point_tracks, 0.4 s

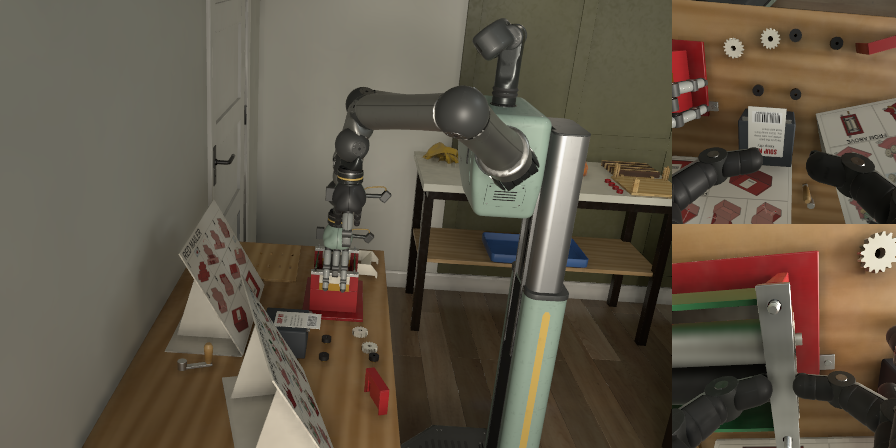R -2 133 1877, -6 92 39, -4 39 -92, 13, tips 0 -17 129, 23 78 145, 0 13 130, -23 78 145. L 24 42 1610, -5 93 36, -4 36 -93, 28, tips 0 24 129, 23 -102 129, 0 -22 131, -23 -102 129. Base. Camera 909, 6 -93 -35
0: (337.0, 231.7, 1.830)
1: (334.5, 269.2, 1.892)
2: (334.1, 274.6, 1.862)
3: (0.000, -0.017, 0.129)
4: (0.023, 0.078, 0.145)
5: (0.000, 0.013, 0.130)
6: (-0.023, 0.078, 0.145)
10: (348.3, 192.2, 1.567)
11: (345.2, 244.7, 1.588)
12: (345.6, 237.0, 1.632)
13: (0.000, 0.024, 0.129)
14: (0.023, -0.102, 0.129)
15: (0.000, -0.022, 0.131)
16: (-0.023, -0.102, 0.129)
base: (0.000, 0.000, 0.000)

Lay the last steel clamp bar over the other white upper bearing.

0: (337.3, 232.1, 1.830)
1: (334.8, 268.7, 1.897)
2: (334.3, 275.9, 1.857)
3: (0.000, -0.023, 0.129)
4: (0.023, 0.082, 0.143)
5: (0.000, 0.020, 0.130)
6: (-0.023, 0.082, 0.143)
14: (0.023, -0.102, 0.130)
15: (0.000, -0.021, 0.131)
16: (-0.023, -0.103, 0.130)
